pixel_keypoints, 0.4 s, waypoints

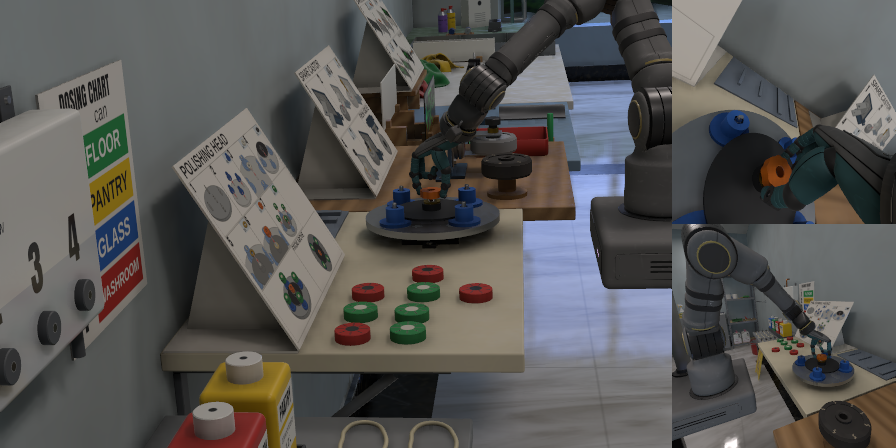R 170 -60 2000, 6 96 28, -77 -13 63, 23, tips 12 14 104, 13 64 105, 5 36 62. Base. Camera 581, -6 -96 -27

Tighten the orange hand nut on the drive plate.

R591351500598451502589447498t501514498i501486497m500500495 B500500500
